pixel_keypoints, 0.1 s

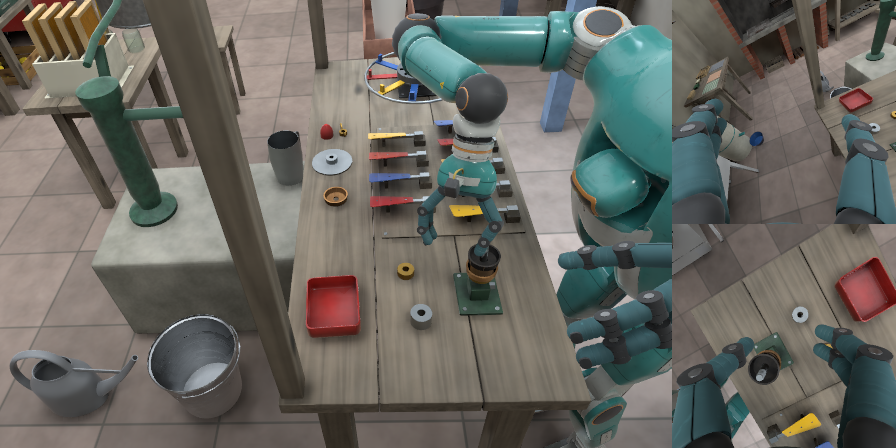R 197 27 861, -7 90 44, -88 -26 40, 67, tips 0 -43 145, 12 42 147, -12 41 147. L 218 63 460, -86 29 42, 30 -37 88, 126, tips 0 75 145, 12 -74 147, -12 -74 147. Camera 1657, -9 -70 -71

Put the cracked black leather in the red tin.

R655403520668516512613496512t500500500i500500500m500500500 L883553500
